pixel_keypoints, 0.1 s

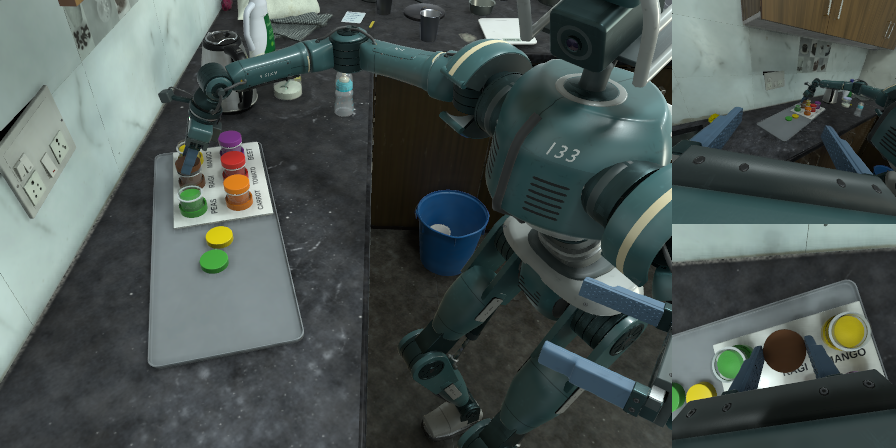R -338 -145 1226, -43 71 56, -15 -66 73, 56. L 228 92 511, -79 -35 50, 61 -40 68, 110. Base. Camera 1652, -1 -74 -67

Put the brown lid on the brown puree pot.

R367343504352421506353395502 L871737500 B500500500
